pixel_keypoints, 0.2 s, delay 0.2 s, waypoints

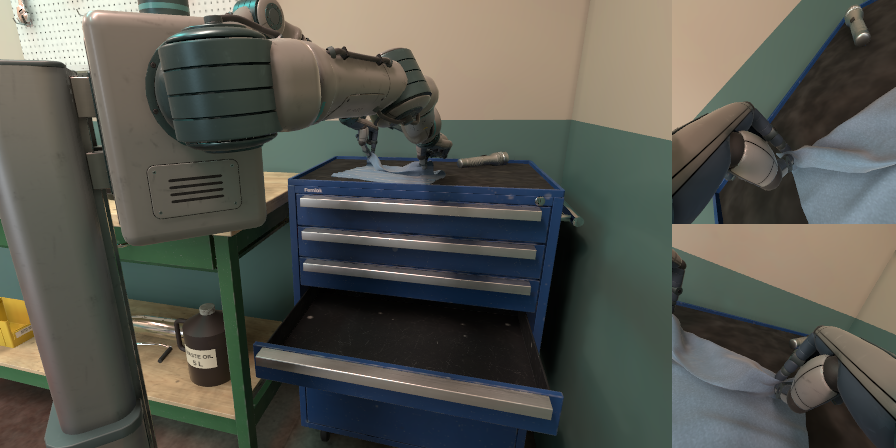R 248 -170 1098, 0 66 75, 64 -58 50, 0, tips 10 40 122, 18 51 119, 7 32 70, -8 29 64, -17 31 57. L 111 -229 1280, 13 90 42, -68 39 -62, 0, tips 14 -43 119, 16 -57 121, 7 -32 70, -8 -29 65, -17 -31 56. Camera 606, -2 -95 -30

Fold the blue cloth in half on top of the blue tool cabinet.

R595354499583412495590402504t504482500i497524503m499504516r499503514l499501513 L529338500529396495536391503t501523503i498484502m500498511r499498513l499499514
